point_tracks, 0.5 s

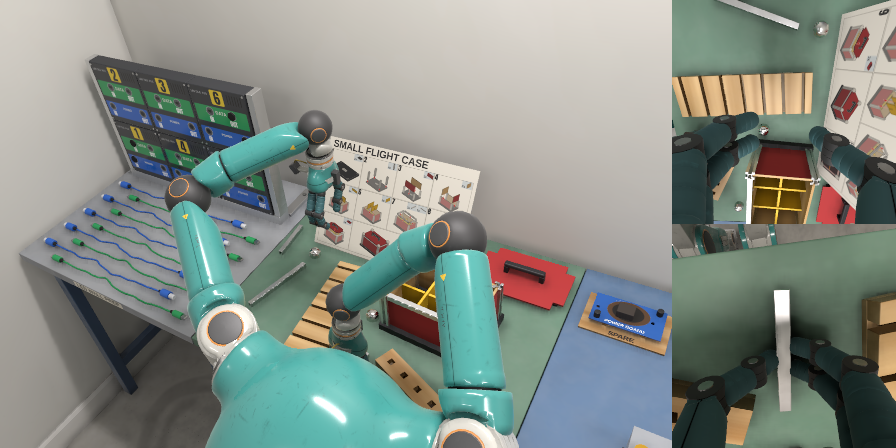R 34 325 1324, 8 73 67, -81 -35 48, 6, tips 0 -12 145, 12 11 146, -12 11 146. L -16 -22 1380, 12 76 65, 53 -60 60, 44, tips 0 31 145, 12 -30 147, -12 -30 147. Base. Camera 1124, -12 -75 -65
0: (346.8, 336.4, 1.243)
1: (355.1, 371.7, 1.318)
2: (345.5, 366.3, 1.330)
3: (0.000, -0.012, 0.145)
4: (0.012, 0.011, 0.146)
5: (-0.012, 0.011, 0.146)
10: (321.4, 171.4, 1.302)
11: (335.6, 205.3, 1.399)
12: (320.8, 221.6, 1.360)
13: (0.000, 0.031, 0.145)
14: (0.012, -0.030, 0.147)
15: (-0.012, -0.030, 0.147)
base: (0.000, 0.000, 0.000)

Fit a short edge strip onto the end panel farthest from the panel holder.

0: (356.6, 316.3, 1.210)
1: (363.3, 353.3, 1.286)
2: (355.7, 349.2, 1.296)
3: (0.000, 0.013, 0.131)
4: (0.012, -0.007, 0.137)
5: (-0.012, -0.009, 0.136)
10: (321.5, 171.4, 1.302)
11: (335.7, 205.2, 1.399)
12: (320.9, 221.6, 1.360)
13: (0.000, 0.032, 0.145)
14: (0.012, -0.030, 0.146)
